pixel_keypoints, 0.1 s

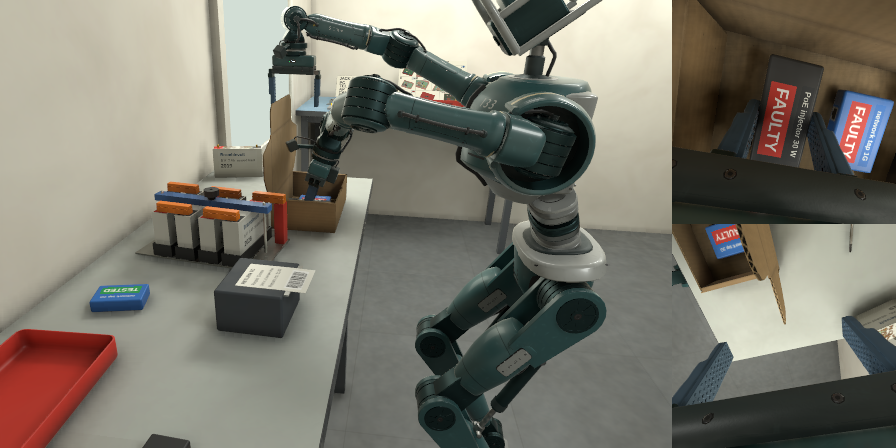R -113 -338 1329, -2 92 38, -99 -7 12, 110. L -70 -52 1218, -33 86 39, 13 -37 92, 47. Base. Camera 460, 2 -92 -38

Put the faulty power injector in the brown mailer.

R458247500 L487414505474472501469483509 B500500500
